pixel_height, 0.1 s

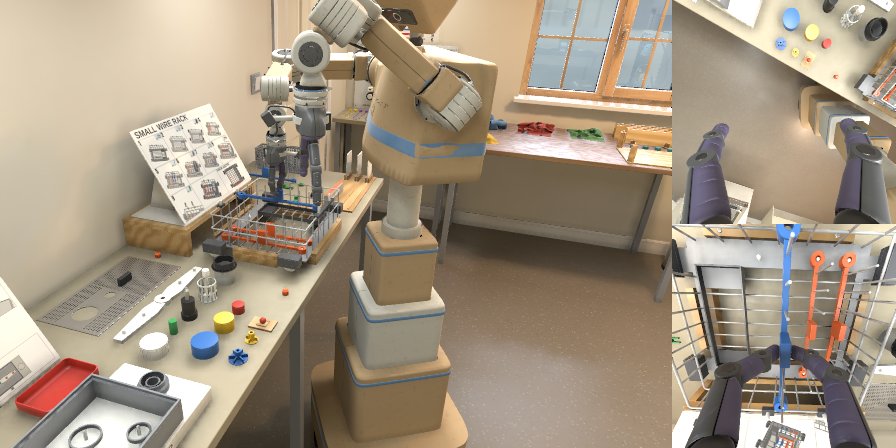R -161 558 1389, 1 100 0, -30 1 -95, 5, tips 0 -10 145, 0 11 146. L -38 328 861, 0 100 0, -22 0 98, 126, tips 0 75 146, 0 -74 147. Base. Camera 725, 1 43 90, 100 -3 0

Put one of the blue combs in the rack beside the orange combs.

R277203120499500501495t500524486i500464476 L309182396500500500500 B500500500
